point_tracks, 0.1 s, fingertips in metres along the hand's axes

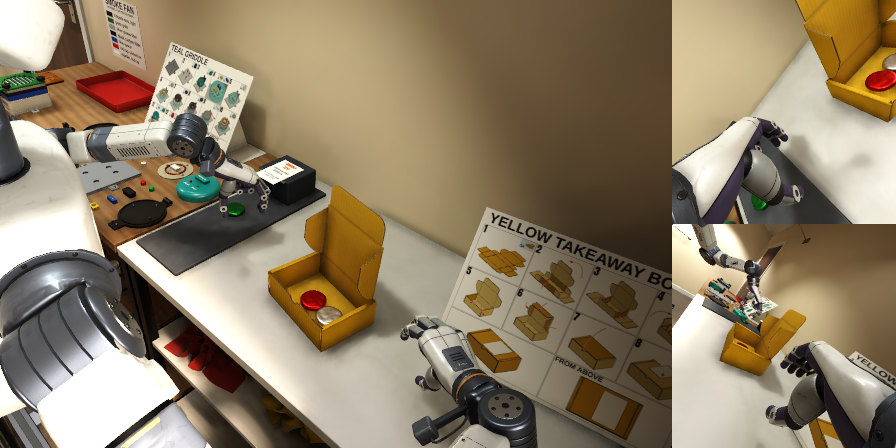R 133 224 830, -25 32 92, -23 -94 26, 60, tips 15 9 124, 21 84 125, 4 84 126, -13 85 122, -28 87 109. L -217 -35 1159, -6 81 58, -92 18 -35, 69, tips 15 -5 124, 24 -89 125, 6 -89 125, -10 -40 66, -22 -39 59. Base. Camera 1575, 6 -81 -59
0: (446.3, 350.5, 0.720)
1: (420.3, 380.6, 0.819)
2: (407.6, 332.5, 0.840)
3 thumb: (0.015, 0.009, 0.124)
4 index: (0.021, 0.084, 0.125)
5 middle: (0.004, 0.084, 0.126)
6 ring: (-0.013, 0.085, 0.122)
7 little: (-0.028, 0.087, 0.109)
10: (240.0, 163.2, 1.089)
11: (223.6, 211.5, 1.144)
12: (261.1, 205.0, 1.175)
13 thumb: (0.015, -0.005, 0.124)
14 index: (0.024, -0.089, 0.125)
15 middle: (0.006, -0.089, 0.125)
16 ring: (-0.010, -0.040, 0.066)
17 little: (-0.022, -0.039, 0.059)
base: (0.000, 0.000, 0.000)

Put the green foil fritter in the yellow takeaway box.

0: (446.3, 350.5, 0.720)
1: (420.4, 380.6, 0.819)
2: (407.6, 332.5, 0.840)
5 middle: (0.004, 0.083, 0.125)
6 ring: (-0.013, 0.084, 0.122)
10: (237.4, 156.8, 1.113)
11: (221.7, 204.7, 1.167)
12: (257.9, 197.4, 1.201)
13 thumb: (0.015, -0.004, 0.124)
16 ring: (-0.010, -0.040, 0.065)
